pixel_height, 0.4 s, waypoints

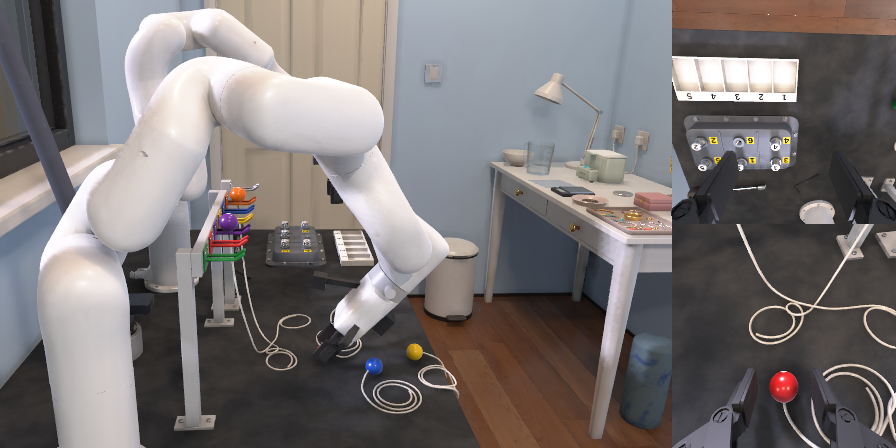R -2 512 936, -64 77 5, 7 0 100, 56. L 6 361 1442, 3 100 -2, 10 -2 -99, 89. Camera 547, 1 29 96, 100 -2 0

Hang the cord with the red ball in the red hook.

R327342035499500500466
